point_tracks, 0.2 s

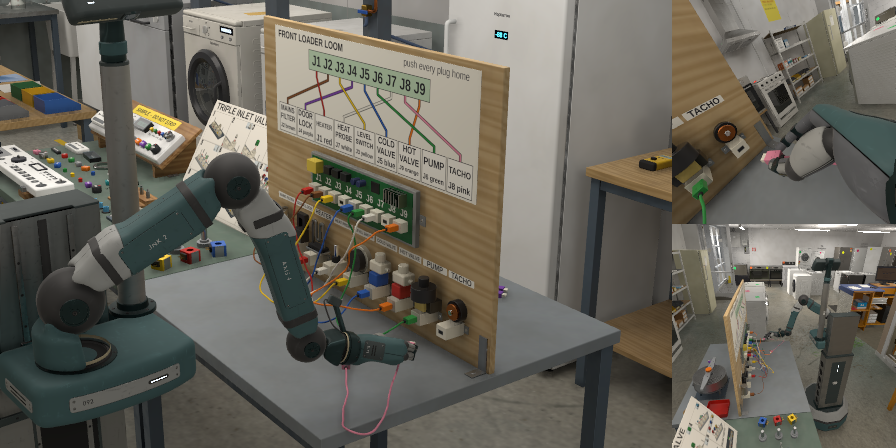R 142 248 2048, 47 11 88, 86 16 -48, 6, tips 15 31 124, 17 58 126, 6 45 63. Base. Camera 995, -1 -94 -33
0: (379.8, 346.5, 1.943)
1: (399.9, 345.3, 2.054)
2: (411.4, 348.1, 2.042)
3: (0.015, 0.031, 0.124)
4: (0.017, 0.058, 0.126)
5: (0.006, 0.045, 0.063)
base: (0.000, 0.000, 0.000)

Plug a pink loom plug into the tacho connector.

0: (379.2, 345.9, 1.944)
1: (400.6, 345.1, 2.054)
2: (409.5, 347.2, 2.044)
3: (0.017, 0.047, 0.119)
4: (0.019, 0.042, 0.120)
base: (-0.025, 0.000, -0.027)
